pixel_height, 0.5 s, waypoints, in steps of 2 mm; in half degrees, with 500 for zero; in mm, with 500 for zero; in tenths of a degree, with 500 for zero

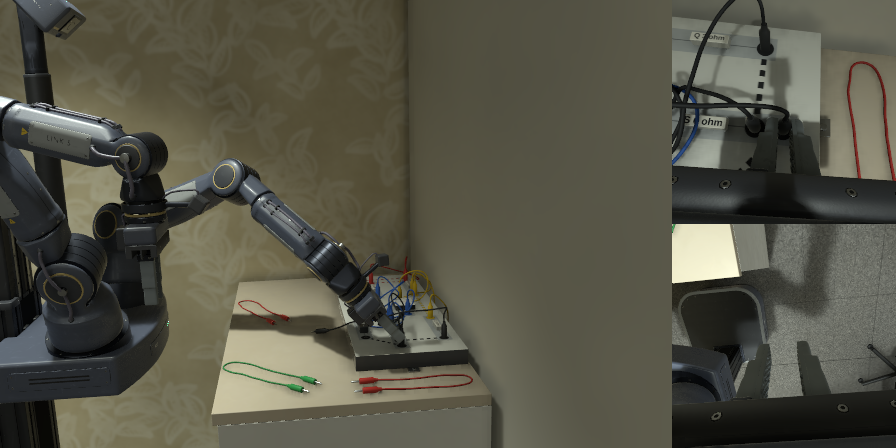R -304 306 992, 0 100 0, 8 0 -100, 25. L 115 510 1301, 65 76 6, 10 -1 -100, 11. Base. Camera 1371, -1 20 98, 100 3 0

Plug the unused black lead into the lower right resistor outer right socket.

R152293532 L396338425501499501489 B500500500
